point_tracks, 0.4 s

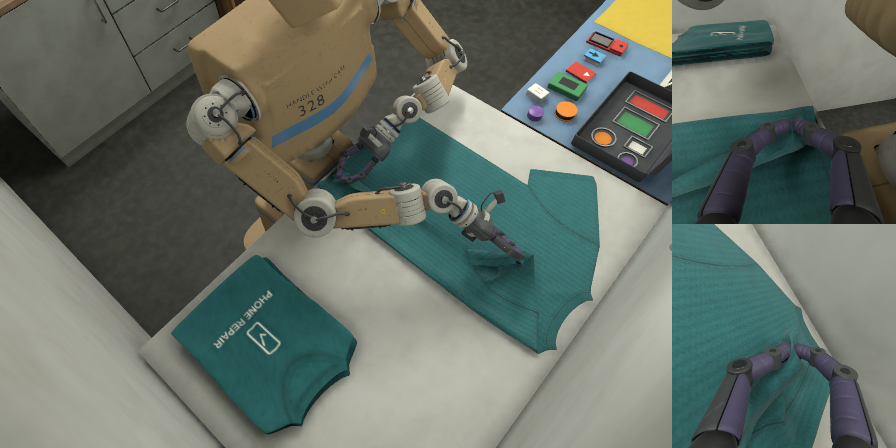R 414 62 1190, 81 52 26, 2 42 -91, 0, tips 0 2 143, 0 17 144. L 22 -118 1352, -67 73 16, -62 -66 42, 0, tips 0 17 145, 0 1 144. Base. Camera 1163, -6 -49 -87
0: (477.1, 222.6, 1.160)
1: (514.5, 248.1, 1.199)
2: (517.5, 252.2, 1.181)
3: (0.000, 0.002, 0.143)
4: (0.000, 0.017, 0.144)
10: (374.9, 142.6, 1.332)
11: (341.1, 175.0, 1.356)
12: (345.9, 179.8, 1.348)
13: (0.000, 0.017, 0.145)
14: (0.000, 0.001, 0.144)
base: (0.000, 0.000, 0.000)

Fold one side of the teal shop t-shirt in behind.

0: (476.5, 224.6, 1.174)
1: (513.5, 249.4, 1.215)
2: (516.7, 253.3, 1.196)
3: (0.000, 0.022, 0.129)
4: (0.000, -0.014, 0.127)
10: (375.5, 143.8, 1.339)
11: (341.6, 175.8, 1.362)
12: (346.4, 180.6, 1.354)
13: (0.000, -0.007, 0.133)
14: (0.000, 0.033, 0.120)
